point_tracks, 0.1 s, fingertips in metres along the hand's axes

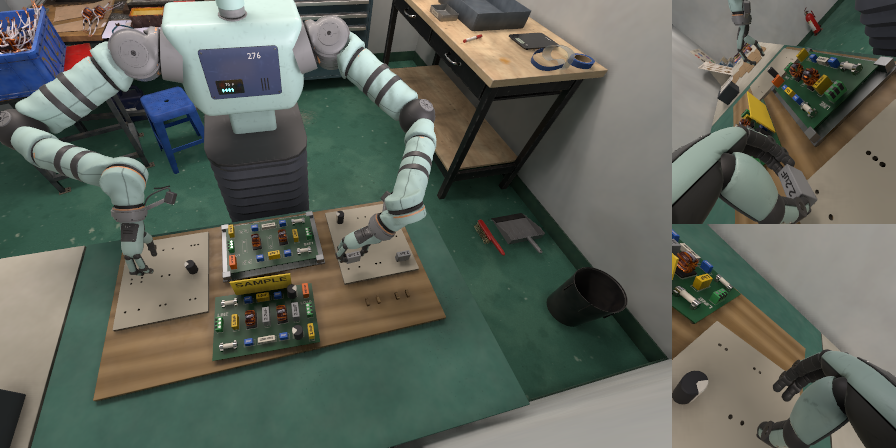R -442 89 731, -5 60 80, -2 80 -60, 33, tips 12 17 104, 21 62 106, 5 62 106. L 44 78 781, -4 60 80, 96 -21 20, 32, tips 12 -17 104, 20 -61 105, 5 -62 105. Base. Camera 757, 5 -60 -80
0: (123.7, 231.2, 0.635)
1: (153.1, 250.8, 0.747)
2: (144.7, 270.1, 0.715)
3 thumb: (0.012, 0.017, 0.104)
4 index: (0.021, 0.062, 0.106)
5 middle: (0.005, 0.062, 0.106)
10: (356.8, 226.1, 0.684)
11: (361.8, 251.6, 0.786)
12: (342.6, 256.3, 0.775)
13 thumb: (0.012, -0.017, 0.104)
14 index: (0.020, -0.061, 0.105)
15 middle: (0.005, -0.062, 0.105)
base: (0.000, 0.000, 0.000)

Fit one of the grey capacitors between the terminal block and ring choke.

0: (123.6, 231.1, 0.635)
1: (153.1, 250.7, 0.747)
2: (144.6, 270.0, 0.715)
4 index: (0.021, 0.061, 0.106)
10: (341.1, 216.4, 0.666)
11: (345.0, 243.1, 0.768)
12: (331.8, 248.8, 0.757)
13 thumb: (0.014, -0.027, 0.103)
14 index: (0.020, -0.056, 0.104)
15 middle: (0.005, -0.057, 0.104)
